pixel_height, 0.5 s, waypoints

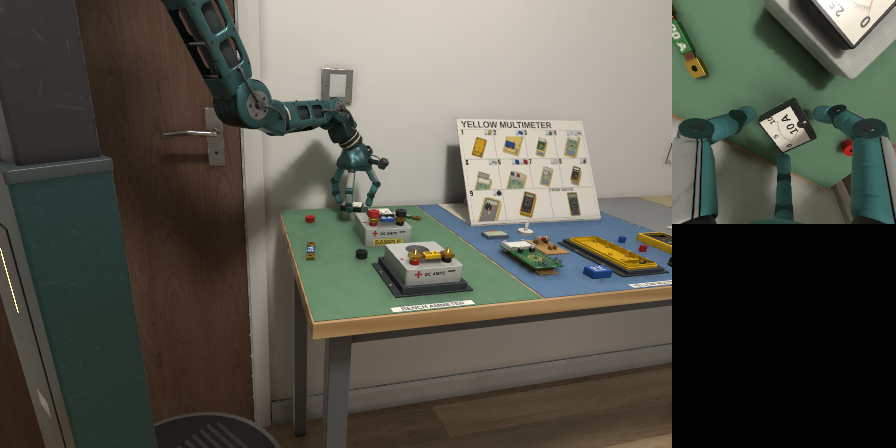R 55 306 1018, 0 100 0, -95 0 -31, 77, tips 0 -46 153, 41 24 152, -41 23 152. Base. Camera 352, 1 34 94, 100 -3 0

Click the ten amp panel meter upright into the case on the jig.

R352201046500500500485t500509500i493496500m507495500 B500500500
